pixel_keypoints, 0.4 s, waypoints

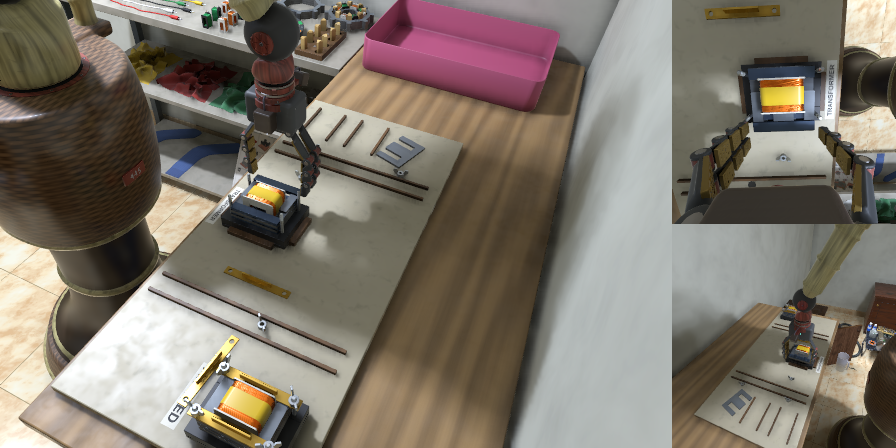R -105 -90 929, -4 70 72, -91 -32 27, 106. Base. Camera 692, 4 -69 -72

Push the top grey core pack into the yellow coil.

R444349512474442512419414510 B500500500
